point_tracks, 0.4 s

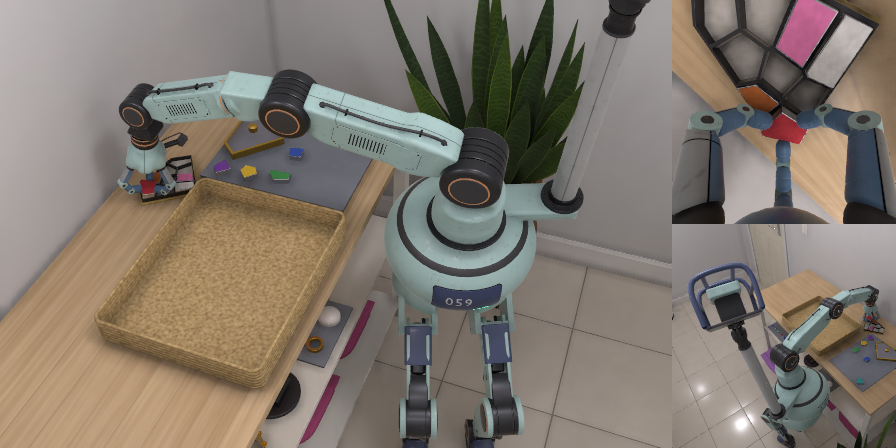R -437 -86 1835, -12 64 76, 8 77 -64, 32, tips 0 -23 132, 21 12 132, -22 12 132. Base. Camera 1241, -4 -71 -71
0: (144.9, 149.9, 1.744)
1: (149.1, 178.4, 1.851)
2: (147.4, 194.7, 1.818)
3: (0.000, -0.023, 0.132)
4: (0.021, 0.012, 0.132)
5: (-0.022, 0.012, 0.132)
base: (0.000, 0.000, 0.000)

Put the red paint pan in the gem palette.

0: (143.8, 149.3, 1.752)
1: (149.3, 182.4, 1.852)
2: (147.9, 193.3, 1.827)
3: (0.000, -0.020, 0.130)
4: (0.009, 0.010, 0.126)
5: (-0.008, 0.007, 0.124)
